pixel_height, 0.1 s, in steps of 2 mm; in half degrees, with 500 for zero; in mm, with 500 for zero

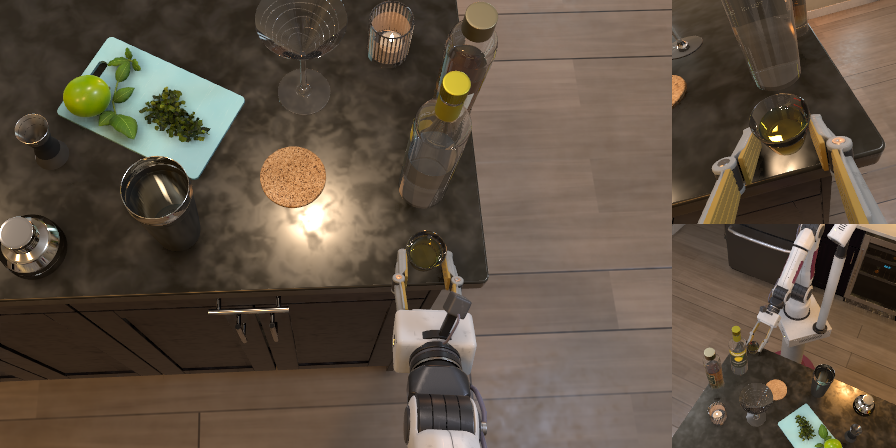R 146 1020 303, 4 53 85, 100 0 -4, 51. Camera 2115, 2 94 34, 100 -2 0

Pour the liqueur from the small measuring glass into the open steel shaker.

R424264547500500500491
